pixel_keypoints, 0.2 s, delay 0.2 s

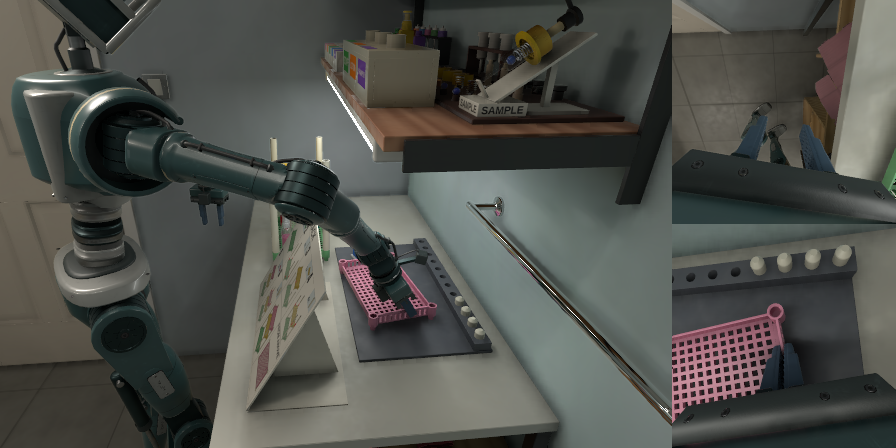R 175 204 1009, 47 72 50, 27 42 -87, 3. L -405 -9 1404, 0 90 44, 99 7 -14, 46. Base. Camera 670, 0 -90 -44

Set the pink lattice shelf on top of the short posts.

R550552488569602483572608489 B500500500
